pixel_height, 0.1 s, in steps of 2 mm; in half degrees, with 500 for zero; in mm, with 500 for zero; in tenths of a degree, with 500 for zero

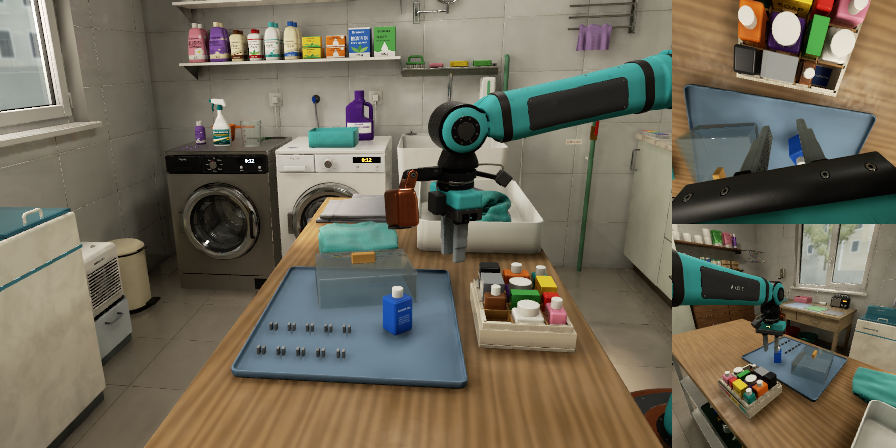R 203 334 909, 0 100 0, 26 0 -97, 35. Base. Camera 1293, -1 29 96, 100 3 0

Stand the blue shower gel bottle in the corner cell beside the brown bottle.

R410261475499470501500 B500500500
